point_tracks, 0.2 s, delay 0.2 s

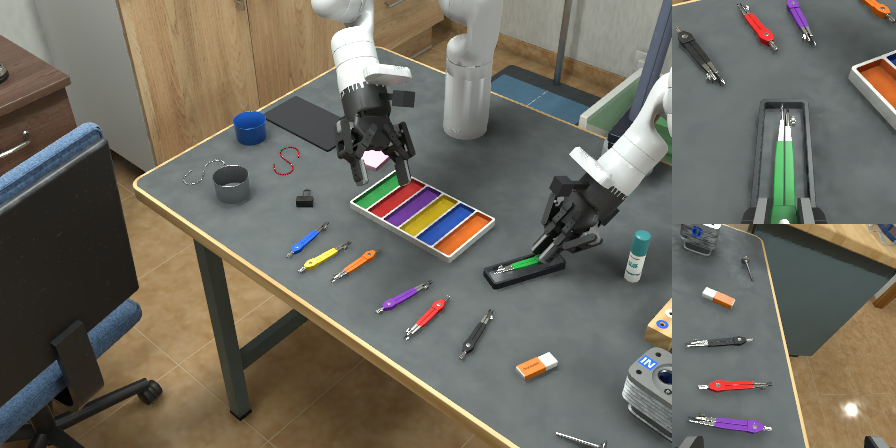R 74 -73 1268, 21 96 -19, -77 3 -64, 85. L 359 38 1364, -60 73 32, -34 -60 72, 15. Camera 1752, -5 -76 -65
0: (365.6, 105.2, 1.291)
1: (405.6, 176.4, 1.302)
2: (357.0, 176.2, 1.234)
10: (597.3, 192.5, 1.325)
11: (541.9, 239.1, 1.377)
12: (553.2, 252.1, 1.351)

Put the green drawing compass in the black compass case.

0: (365.6, 105.1, 1.291)
1: (405.6, 176.3, 1.302)
2: (357.0, 176.1, 1.234)
10: (596.6, 196.5, 1.330)
11: (539.4, 240.2, 1.388)
12: (555.3, 258.7, 1.351)
